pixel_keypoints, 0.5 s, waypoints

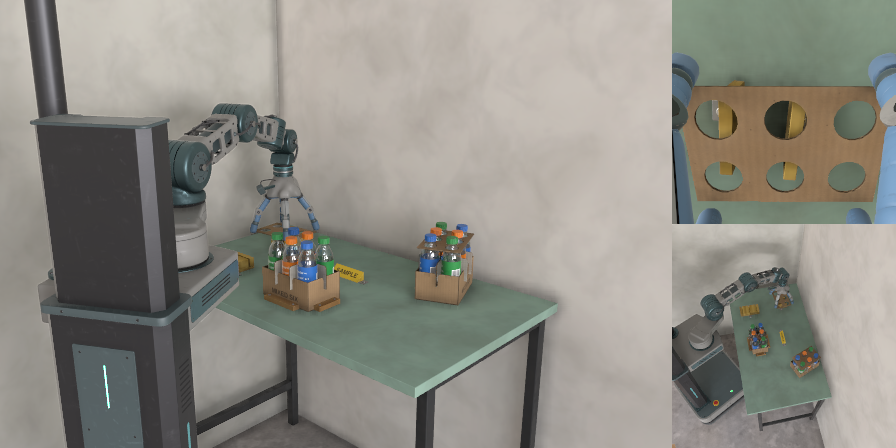R -154 8 2160, 1 96 29, -12 -29 95, 160, tips 0 -94 157, 93 0 157, 0 94 157, -94 0 157. Base. Camera 696, -1 -96 -29

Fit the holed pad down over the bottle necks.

R447451502450522502447495502t500505500i495500500m500494500r506500500 B500500500
